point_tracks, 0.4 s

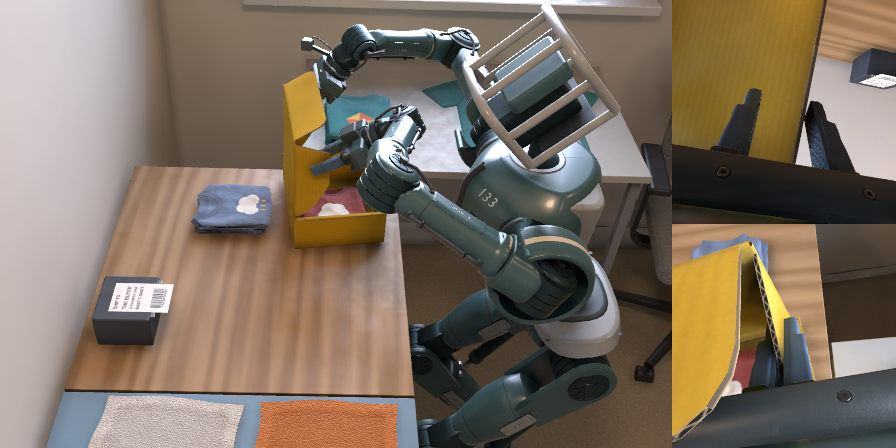R -82 -264 1821, -63 62 46, -10 -66 75, 3. L -37 -129 1668, -86 33 38, -8 66 -75, 40. Base. Camera 1220, 3 -75 -66
0: (332.3, 70.7, 1.765)
1: (299.6, 110.6, 1.812)
2: (298.9, 105.2, 1.829)
10: (367.7, 140.0, 1.623)
11: (316.3, 170.0, 1.646)
12: (318.9, 153.0, 1.691)
base: (0.000, 0.000, 0.000)

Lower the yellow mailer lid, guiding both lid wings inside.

0: (332.0, 71.4, 1.765)
1: (299.8, 111.9, 1.812)
2: (299.0, 106.3, 1.829)
10: (367.9, 146.8, 1.604)
11: (313.6, 170.3, 1.645)
12: (327.6, 149.8, 1.700)
